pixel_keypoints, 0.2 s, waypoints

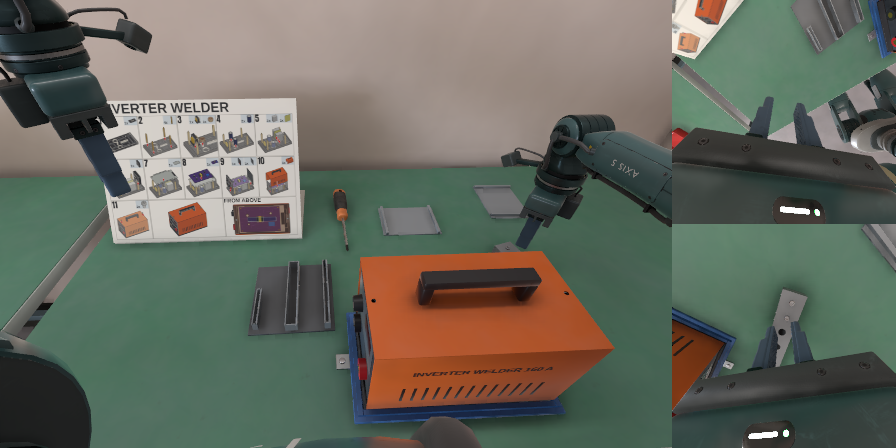R 368 26 605, 0 76 65, 66 -48 57, 20. L -262 -55 367, 0 76 65, 68 48 -56, 30. Base. Head 17 41. Camera 1297, 0 -75 -66

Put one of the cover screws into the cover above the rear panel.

R713452521
